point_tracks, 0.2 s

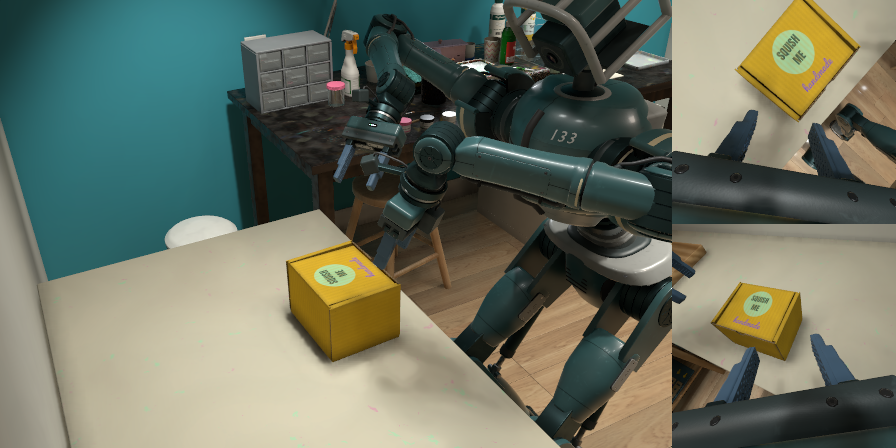R 37 -85 1315, -39 88 -28, -86 -24 45, 60. L 90 41 1108, -26 71 65, 56 -44 70, 59. Base. Camera 794, -3 -87 -50
0: (378.1, 125.1, 1.349)
1: (373.1, 182.6, 1.297)
2: (336.2, 173.7, 1.333)
10: (417.2, 193.4, 1.030)
11: (403.8, 237.8, 1.136)
12: (378.8, 260.8, 1.080)
base: (0.000, 0.000, 0.000)

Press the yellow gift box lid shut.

done
